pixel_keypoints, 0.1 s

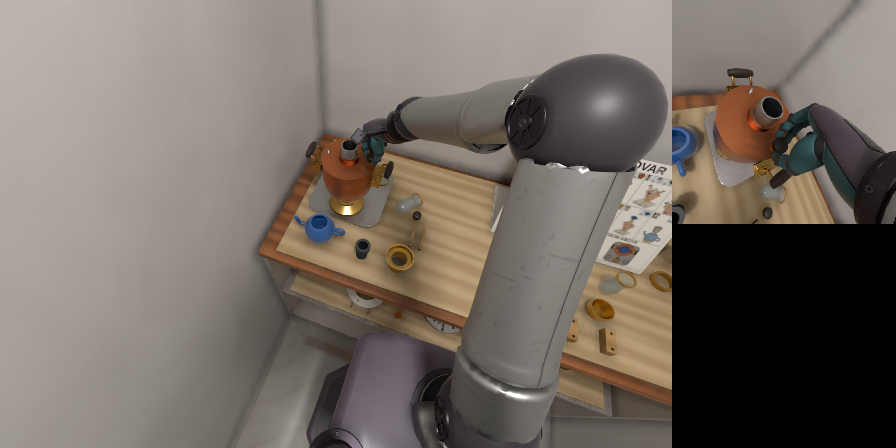R 94 -177 806, 0 52 86, -34 -81 48, 19, tips 15 29 124, 24 64 126, 6 63 125, -10 40 64, -21 39 58. Base. Camera 858, 0 -51 -86

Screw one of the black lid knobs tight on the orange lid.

R540343501535403505534393497t502521493i498488496m500490496r500500497l501500498 B500500500
